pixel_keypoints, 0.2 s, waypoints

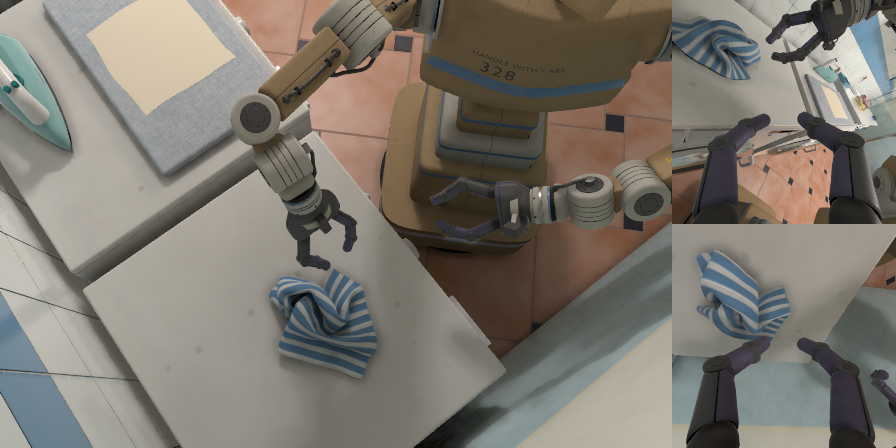R -1 52 1042, 32 59 74, 76 -62 17, 31, tips 0 -24 146, 0 23 147. L 180 -20 1037, -92 6 40, -26 -84 -47, 31, tips 0 24 146, 0 -24 146. Camera 1993, -2 -27 -96

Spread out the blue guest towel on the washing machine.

R474480500488555500509530499t500500500i500500500 L668482509593476509601520503t500500500i500500500
